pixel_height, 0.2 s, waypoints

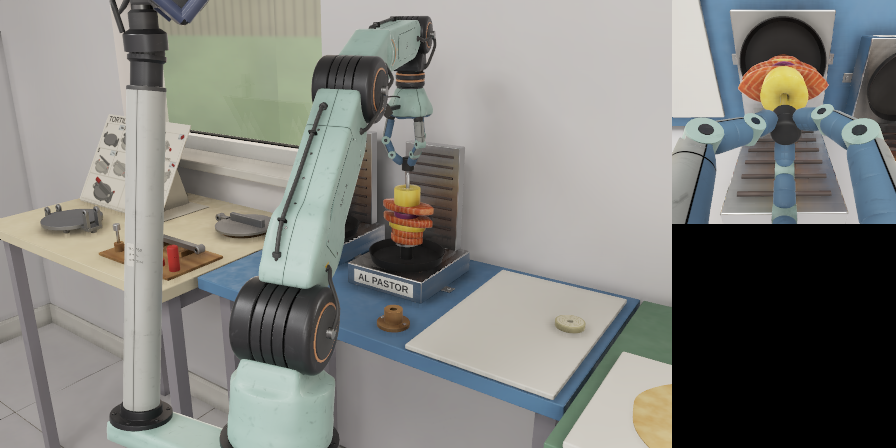R 147 301 1306, -1 100 1, -38 -1 93, 17, tips 0 -14 145, 15 8 146, -15 9 146. Base. Camera 580, -1 32 95, 100 2 0

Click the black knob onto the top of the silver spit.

R407162269500500500525t500536472i456476453m543474453 B500500500
